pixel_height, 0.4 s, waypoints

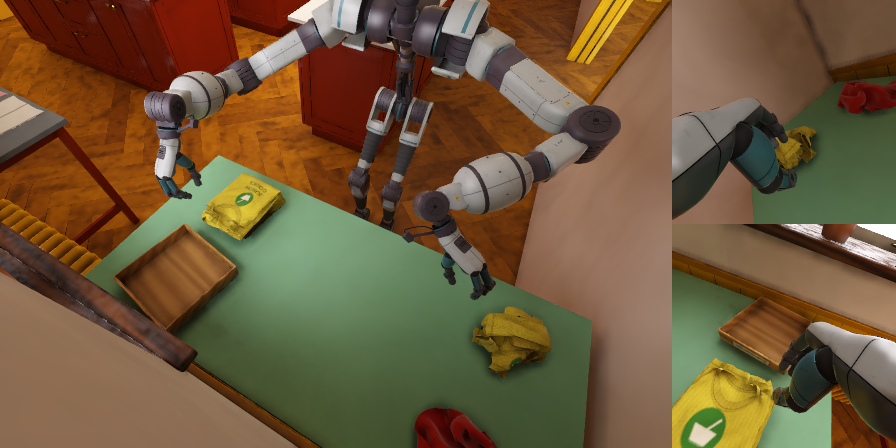R -455 799 699, 29 96 0, -50 15 -85, 32, tips 22 32 153, 30 84 155, 6 84 155. L 378 822 373, 25 93 -27, -64 37 68, 51, tips 21 -23 153, 30 -94 154, 6 -94 154. Base. Camera 974, 2 82 58, 100 -2 0

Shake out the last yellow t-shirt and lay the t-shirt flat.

R190187174500500500499t500500500i500500500m500500500 L465285152501504500495t500497500i500503500m500501500 B500500500
